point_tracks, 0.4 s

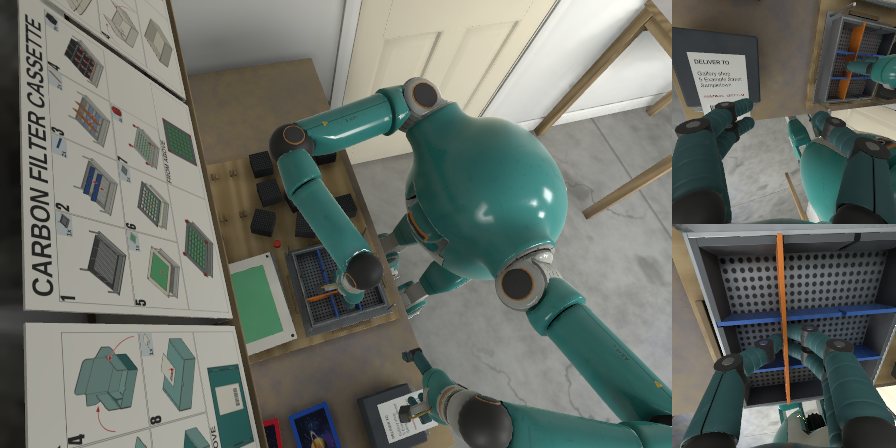R 14 165 987, -17 32 93, -28 -92 26, 0, tips 0 -8 145, 12 8 147, -12 9 146. L 151 303 785, -24 10 97, -24 -97 4, 67, tips 0 43 145, 12 -42 147, -12 -42 147. Base. Camera 1004, 11 -41 -91
0: (351.0, 281.2, 0.875)
1: (341.9, 294.0, 0.985)
2: (339.5, 286.1, 0.990)
3: (0.000, -0.008, 0.145)
4: (0.012, 0.008, 0.147)
5: (-0.012, 0.009, 0.146)
10: (442.7, 397.4, 0.669)
11: (406.6, 355.9, 0.787)
12: (417.6, 400.0, 0.783)
13: (0.000, 0.043, 0.145)
14: (0.012, -0.042, 0.147)
15: (-0.012, -0.042, 0.147)
base: (0.000, 0.000, 0.000)

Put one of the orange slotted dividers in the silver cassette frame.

0: (350.7, 282.1, 0.880)
1: (341.1, 294.5, 0.989)
2: (338.9, 286.6, 0.994)
3: (0.000, 0.003, 0.140)
4: (0.012, -0.003, 0.142)
5: (-0.012, 0.000, 0.142)
10: (442.6, 397.5, 0.669)
11: (406.5, 356.0, 0.787)
12: (417.4, 400.0, 0.783)
13: (0.000, 0.042, 0.146)
